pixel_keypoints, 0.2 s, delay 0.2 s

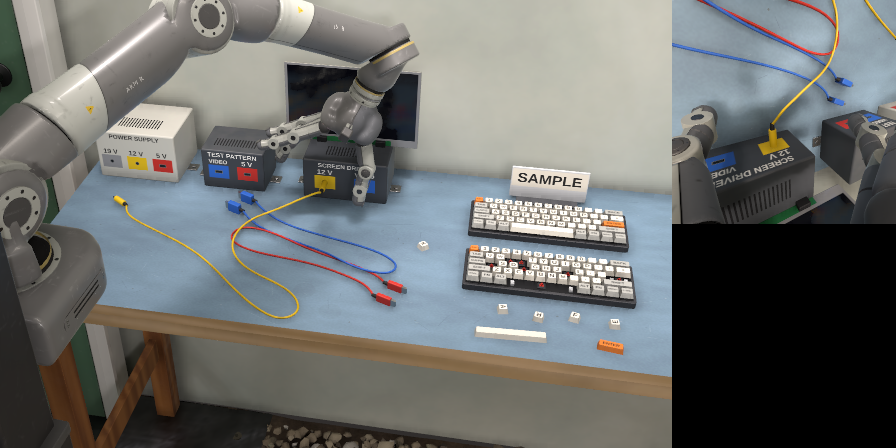R -27 -95 1677, -43 75 50, -87 -49 -3, 145, tips 0 -86 177, 30 122 159, 0 82 179, -30 123 158. Camera 1822, 0 -81 -58

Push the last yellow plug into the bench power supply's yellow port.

R492345504502447505431398501t500507498i500502498m500491499r500501498
